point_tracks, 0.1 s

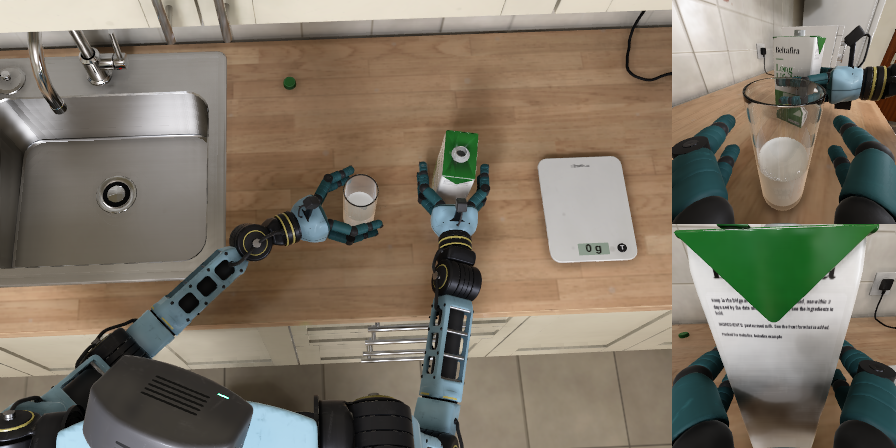R 221 -93 1424, 4 -88 48, 100 4 -2, 98, tips 19 -57 131, 19 57 131, -19 58 131, -19 -58 131. L 44 -41 1410, 89 -33 32, 43 85 -31, 102, tips 19 59 131, 19 -59 131, -19 -59 131, -19 59 131. Camera 1407, 0 -34 -94
0: (453.6, 229.5, 1.367)
1: (420.2, 172.4, 1.425)
2: (482.9, 174.9, 1.423)
3: (0.019, -0.057, 0.131)
4: (0.019, 0.057, 0.131)
5: (-0.019, 0.058, 0.131)
6: (-0.019, -0.058, 0.131)
10: (300.6, 222.3, 1.371)
11: (372.8, 228.8, 1.391)
12: (344.3, 174.2, 1.428)
13: (0.019, 0.059, 0.131)
14: (0.019, -0.059, 0.131)
15: (-0.019, -0.059, 0.131)
16: (-0.019, 0.059, 0.131)

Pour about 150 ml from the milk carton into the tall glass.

0: (453.5, 229.5, 1.367)
1: (420.2, 172.4, 1.425)
2: (482.9, 174.9, 1.423)
6: (-0.019, -0.059, 0.131)
10: (300.7, 222.2, 1.371)
11: (373.0, 229.0, 1.391)
12: (344.3, 173.9, 1.429)
13: (0.019, 0.060, 0.131)
16: (-0.019, 0.060, 0.131)
